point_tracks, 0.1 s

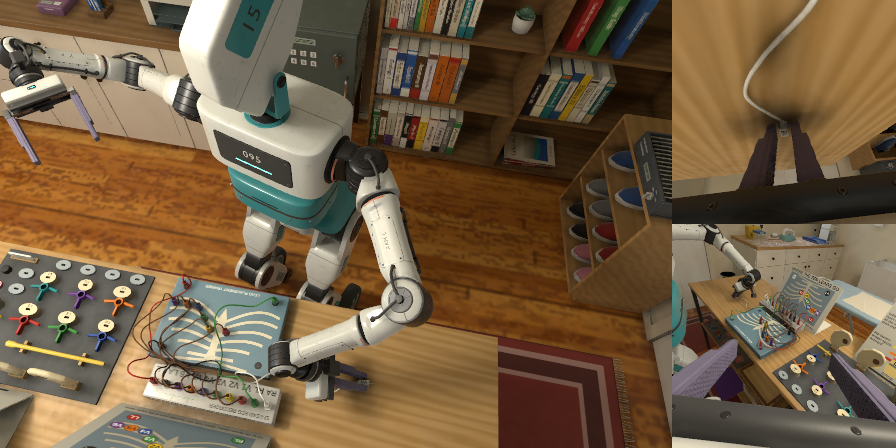R -647 -184 1038, 49 87 -2, -83 46 -31, 128. L 62 395 1087, 68 41 60, 3 -84 54, 20. Base. Camera 1145, 2 -53 -84
0: (40.8, 102.6, 1.040)
1: (95.9, 133.7, 1.061)
2: (32.5, 158.9, 1.015)
10: (326.3, 370.9, 1.014)
11: (359.6, 372.4, 1.098)
12: (359.6, 388.9, 1.076)
base: (0.000, 0.000, 0.000)

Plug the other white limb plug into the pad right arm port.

0: (40.9, 102.6, 1.040)
1: (95.9, 133.7, 1.061)
2: (32.6, 158.9, 1.015)
10: (326.4, 370.8, 1.014)
11: (359.7, 376.4, 1.092)
12: (359.7, 384.7, 1.081)
